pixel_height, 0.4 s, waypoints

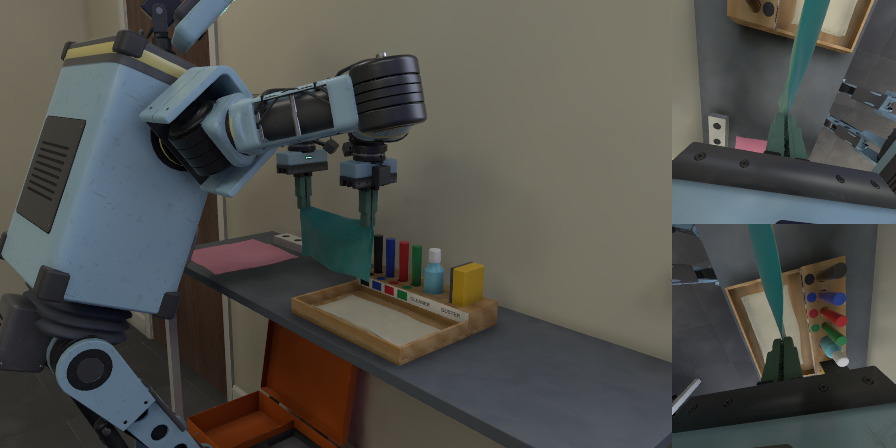R 62 255 1120, -1 100 3, 77 -1 64, 3. L -75 255 1297, 2 100 -1, -77 1 -64, 3. Base. Camera 452, 0 23 97, 100 0 0

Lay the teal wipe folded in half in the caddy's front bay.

R383224196500500500503 L315206196500500500502 B500500500
